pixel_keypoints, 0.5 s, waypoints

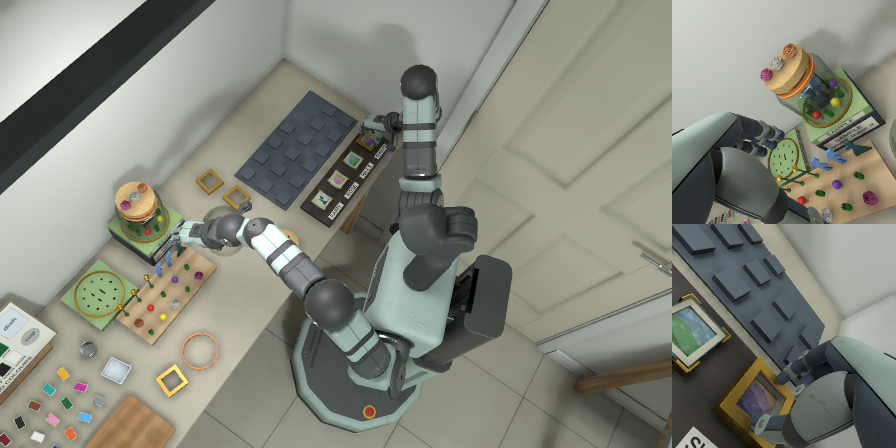R 105 -276 1755, -13 39 91, -82 -56 12, 22, tips 13 15 105, 13 63 105, 5 36 63, -8 34 56. L -328 40 1314, -14 39 91, 95 31 1, 81, tips 13 10 103, 18 -89 104, 3 -89 105, -11 -90 102. Base. Camera 1526, 14 -39 -91

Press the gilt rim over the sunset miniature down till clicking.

R538342509537381508524368509t500498500i500503500m500500499r500500500 L358495499
